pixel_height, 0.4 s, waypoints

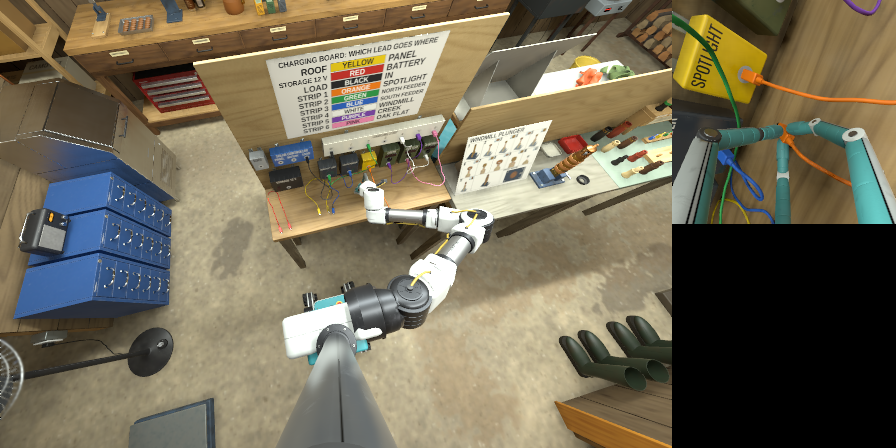R 136 1004 636, -4 71 70, 5 70 -71, 7, tips 0 -8 197, 10 5 198, -10 4 198. Base. Camera 1048, 0 93 37, 100 0 0

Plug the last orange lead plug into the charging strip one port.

R361177126499490500502t500511496i476490490m524490490 B500500500
